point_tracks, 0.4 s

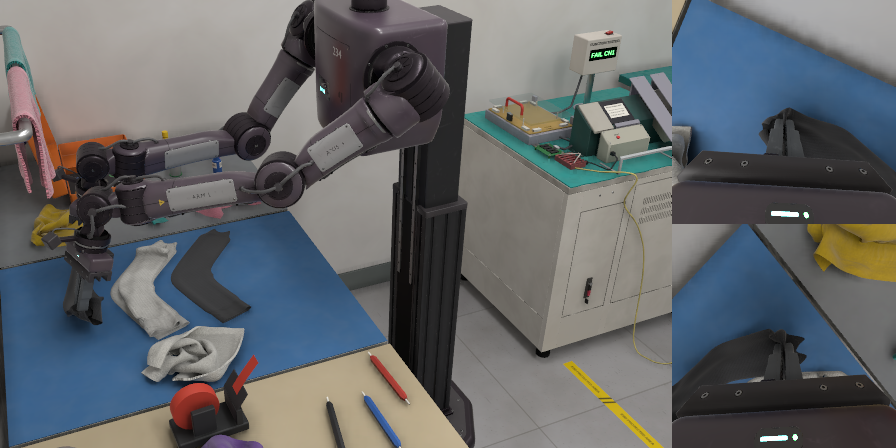R -561 38 1701, -20 82 53, 22 -49 84, 4. L -510 159 1491, -25 93 28, -66 -37 65, 3. Base. Camera 1744, -1 -86 -50
0: (90.8, 195.2, 1.637)
1: (86.8, 242.2, 1.691)
2: (92.0, 237.0, 1.711)
10: (89.5, 247.4, 1.457)
11: (77.9, 299.9, 1.498)
12: (83.0, 305.0, 1.483)
base: (0.000, 0.000, 0.000)

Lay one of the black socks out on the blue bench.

0: (90.0, 189.4, 1.631)
1: (85.8, 237.0, 1.683)
2: (91.4, 231.4, 1.705)
10: (88.2, 241.6, 1.450)
11: (76.9, 294.8, 1.490)
12: (81.3, 299.2, 1.477)
